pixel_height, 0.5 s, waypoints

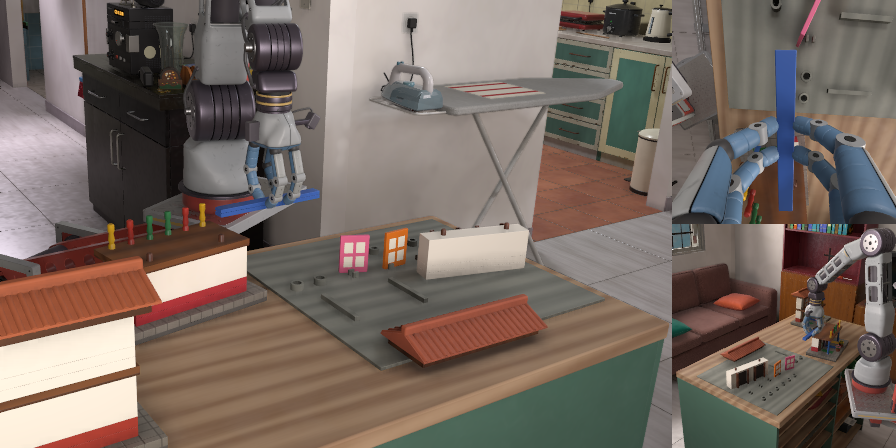R -86 435 1347, 1 100 1, 64 0 -77, 13, tips 19 -12 146, 18 17 146, -18 16 146, -18 -13 146. Base. Camera 603, 2 34 94, 100 -5 0

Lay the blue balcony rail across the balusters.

R200180195500492501488t499525488i500463479m500465480r500532481 B500500500
